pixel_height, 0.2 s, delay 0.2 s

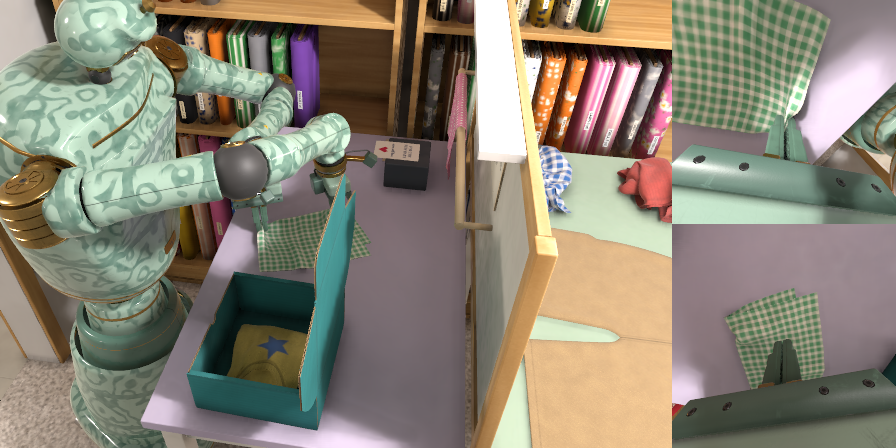R 2 858 1007, 9 100 2, 33 -1 -94, 1. L -172 922 1034, 5 100 -6, -97 3 -22, 4. Base. Camera 944, 0 66 75, 100 0 0

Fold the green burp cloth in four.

R338223064500497500505 L261225022500500500498 B500500500
